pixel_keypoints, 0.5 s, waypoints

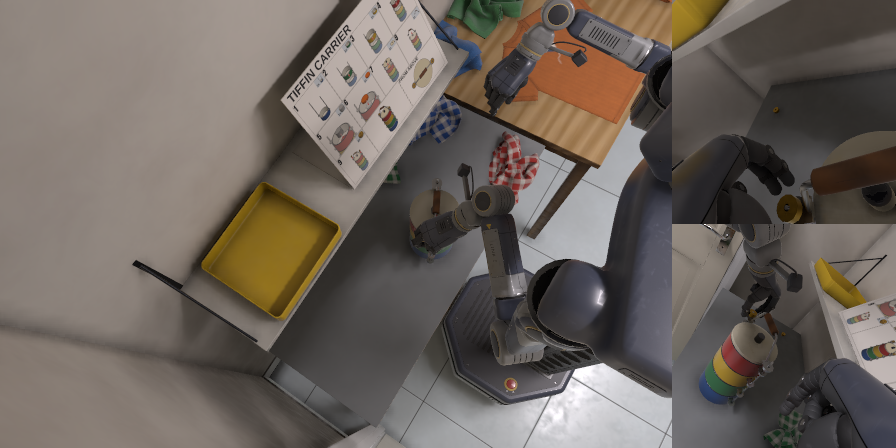R 408 -291 1240, 3 43 90, -76 60 -26, 24, tips 15 20 124, 15 74 125, 6 44 74, -10 40 66, -22 39 60. L 248 35 1268, 13 34 93, 97 -25 -4, 42, tips 15 -18 124, 24 -75 126, 6 -75 125, -10 -40 66, -21 -39 59. Base. Camera 1484, -13 -34 -93

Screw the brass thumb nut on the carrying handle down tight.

R670288494664329495650346494t500501500i500499500m500500500r500500500l500500500 L592512494603529494577540495t500500500i500500500m500500500r500500500l500500500 B500470500
